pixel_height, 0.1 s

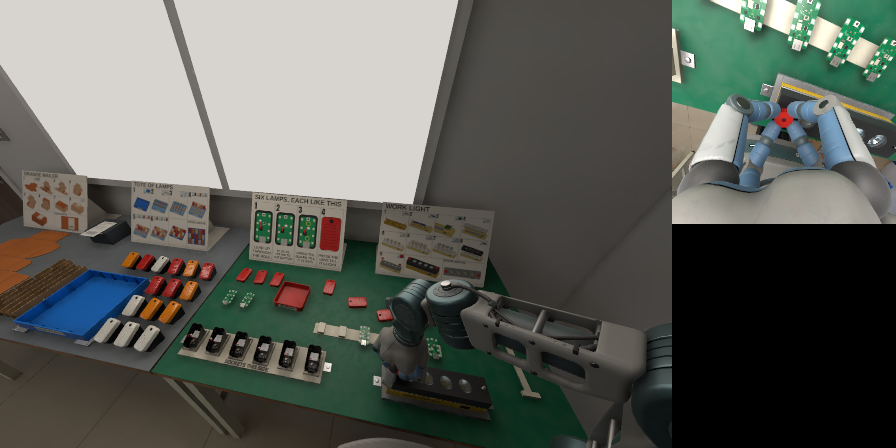R 150 618 256, 0 100 0, 81 0 -59, 20, tips 0 -20 156, 20 0 157, 0 19 157, -19 0 157. Base. Camera 712, 0 57 82, 100 0 0

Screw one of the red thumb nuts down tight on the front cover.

R395366097500486500498t500499500i502500500m500501500r499500500 B500500500
